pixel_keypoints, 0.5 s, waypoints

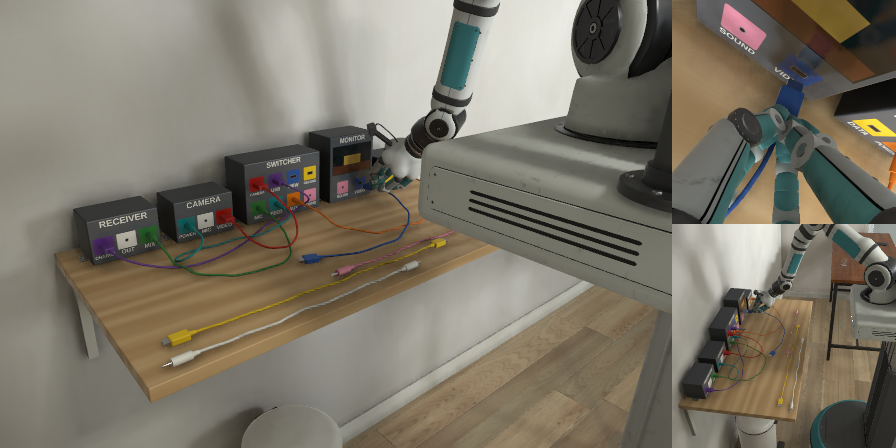R 99 -99 1222, -49 44 75, 85 6 52, 5, tips 0 -7 148, 1 3 147, 6 11 147, -5 11 145, -9 -3 147. Base. Camera 1336, 1 -93 -38

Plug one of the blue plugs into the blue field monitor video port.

R568398500530433496543438503t500525483i470507477m483474477r514476480l530509477 B500500500
